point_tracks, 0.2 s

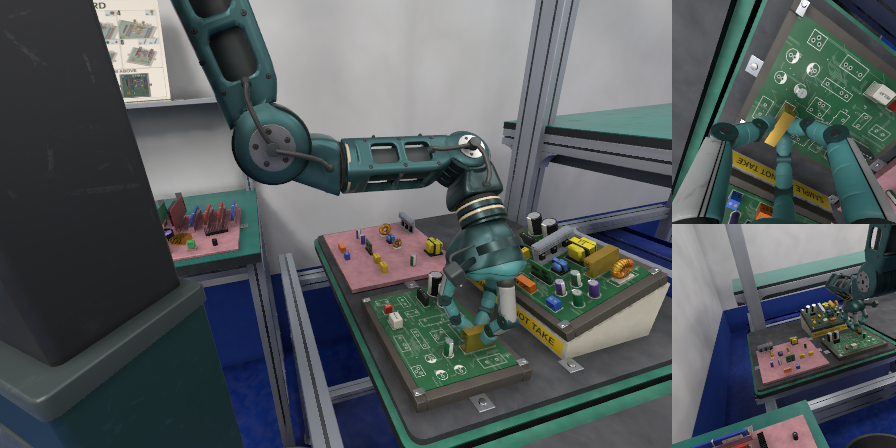R 207 148 462, 5 95 31, -26 -29 92, 13, tips 0 -20 153, 11 6 151, -11 6 151. Base. Camera 334, -6 -91 -40
0: (484.4, 248.8, 0.424)
1: (484.0, 331.3, 0.446)
2: (468.8, 317.9, 0.477)
3: (0.000, -0.020, 0.153)
4: (0.011, 0.006, 0.151)
5: (-0.011, 0.006, 0.151)
base: (0.000, 0.000, 0.000)

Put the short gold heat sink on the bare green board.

0: (484.3, 249.1, 0.424)
1: (483.9, 331.4, 0.447)
2: (469.0, 318.2, 0.477)
3: (0.000, -0.021, 0.153)
4: (0.012, 0.006, 0.151)
5: (-0.012, 0.006, 0.151)
base: (0.000, 0.000, 0.001)
